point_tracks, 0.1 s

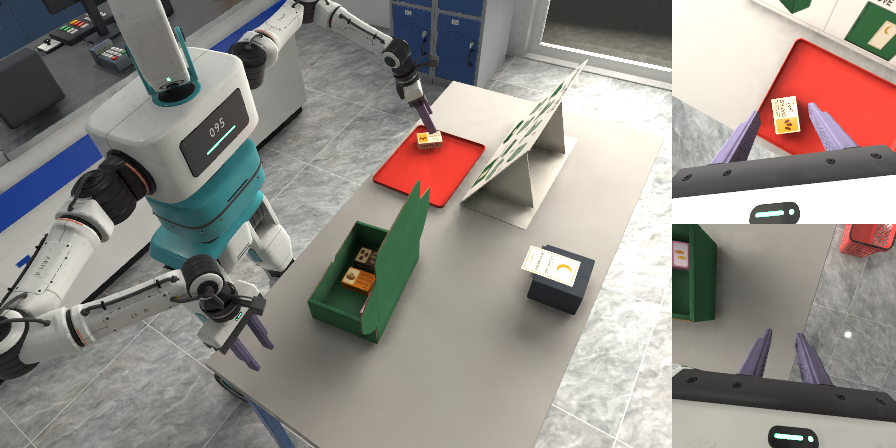R -156 268 983, 27 69 67, -47 71 -53, 40. L 290 -321 1482, 48 57 67, 1 76 -65, 81. Base. Camera 1818, -12 -65 -75
0: (235.1, 321.1, 0.903)
1: (267.0, 341.0, 0.999)
2: (250.9, 365.8, 0.967)
10: (414.3, 90.4, 1.401)
11: (431.1, 129.7, 1.449)
12: (426.4, 109.7, 1.514)
base: (0.000, 0.000, 0.000)

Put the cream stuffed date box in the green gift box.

0: (235.2, 321.2, 0.903)
1: (267.1, 341.0, 0.999)
2: (251.0, 365.8, 0.967)
10: (414.2, 92.8, 1.407)
11: (431.0, 131.9, 1.455)
12: (426.4, 111.8, 1.520)
